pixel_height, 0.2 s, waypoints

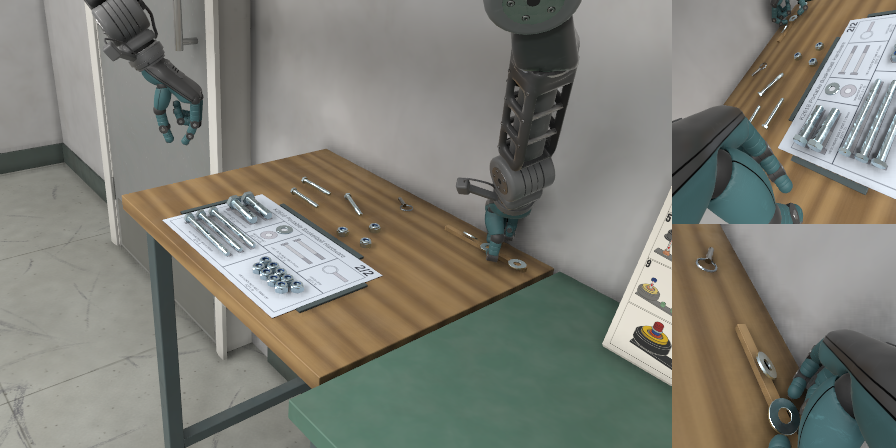R 299 567 1017, -1 100 0, 21 1 98, 22, tips 16 21 106, 16 73 108, 7 43 74, -10 40 66. L -265 439 1163, -10 100 0, -99 -10 -6, 4, tips 15 -33 124, 16 -61 126, 6 -44 74, -10 -40 66. Base. Camera 568, 3 46 89, 100 -5 0

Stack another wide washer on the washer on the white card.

R489251000500501500490t501505500i501490499m500500500r500500499 L177136129t500500500i500501500m500501500r500499499 B500500500
